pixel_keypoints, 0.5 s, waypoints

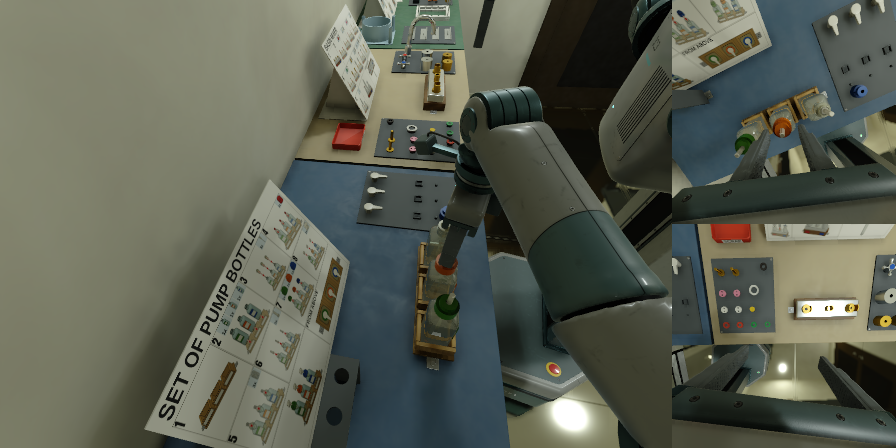R 438 -574 943, 7 64 77, 36 -73 58, 128. L 211 43 569, 7 64 77, 47 -70 54, 52. Base. Camera 662, -7 -64 -77

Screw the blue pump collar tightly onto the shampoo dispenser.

R655146500 L638386580619443571625482564 B500500500
